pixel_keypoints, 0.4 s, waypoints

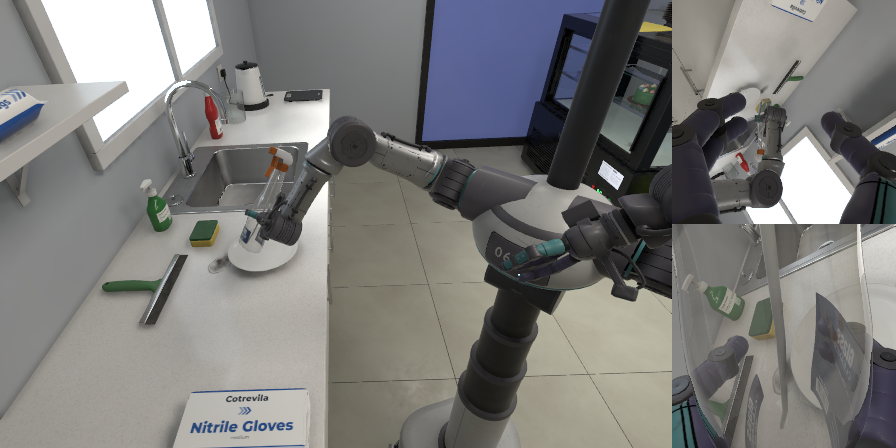R -187 -20 922, -45 -17 87, 82 29 48, 38, tips 0 -26 95, 8 23 96, -8 24 96. L 213 52 442, -71 45 54, -67 -21 -71, 41, tips 0 27 96, 8 -26 97, -8 -25 97. Camera 698, -5 -81 -59

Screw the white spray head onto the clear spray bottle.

R435501568410482560427480550t500533486i500471487m500470486 L795496500671559504686568497t500500500i500500500m500500500
